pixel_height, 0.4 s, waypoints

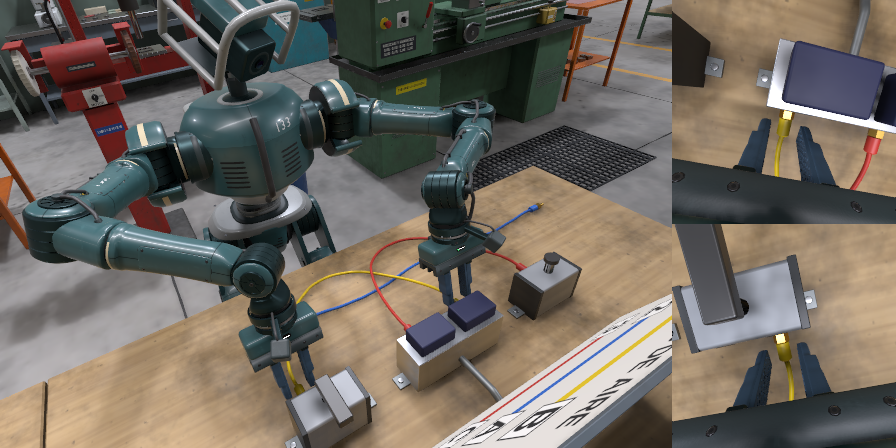R -114 575 364, 13 97 -23, -87 0 -49, 30. L 170 570 523, 12 97 -22, -87 0 -49, 30. Base. Camera 632, -6 59 80, 100 9 0

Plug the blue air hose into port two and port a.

R287354098500516500500 L453267105500484500500 B500500500
